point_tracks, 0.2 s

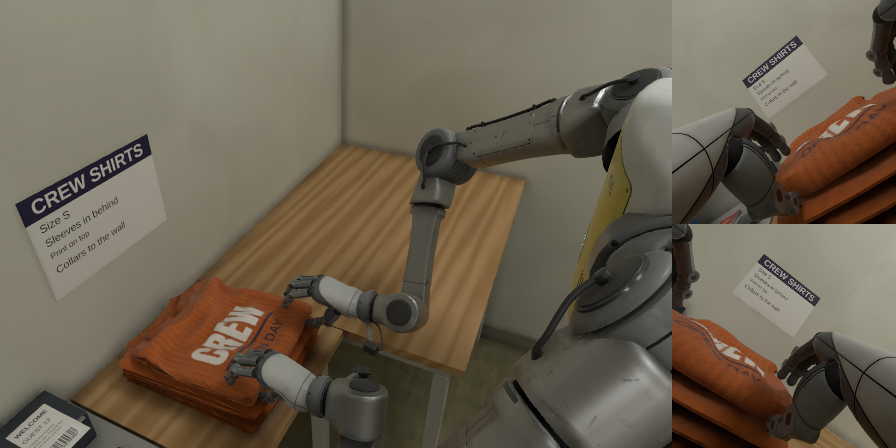R -77 188 1070, -64 43 63, -65 -74 -16, 48, tips 13 19 134, 25 83 135, 6 84 135, -11 84 131. L -153 290 921, -64 43 64, 66 74 16, 49, tips 13 -18 134, 24 -84 136, 6 -84 135, -11 -84 131. Base. Camera 854, 0 -83 -56
0: (334.7, 292.0, 0.994)
1: (309.3, 322.9, 1.075)
2: (287.9, 300.0, 1.065)
3: (0.013, 0.019, 0.134)
4: (0.025, 0.083, 0.135)
5: (0.006, 0.084, 0.135)
6: (-0.011, 0.084, 0.131)
10: (289.6, 364.8, 0.845)
11: (264.2, 394.1, 0.926)
12: (238.6, 368.1, 0.915)
13: (0.013, -0.018, 0.134)
14: (0.024, -0.084, 0.136)
15: (0.006, -0.084, 0.135)
16: (-0.011, -0.084, 0.131)
base: (0.000, 0.000, 0.000)

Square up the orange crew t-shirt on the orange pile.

0: (334.8, 292.0, 0.994)
1: (309.5, 323.0, 1.076)
2: (287.8, 299.7, 1.065)
3: (0.013, 0.018, 0.133)
4: (0.025, 0.084, 0.135)
10: (289.6, 365.0, 0.844)
11: (264.3, 394.3, 0.926)
12: (238.6, 368.4, 0.915)
13: (0.013, -0.019, 0.134)
16: (-0.011, -0.083, 0.131)
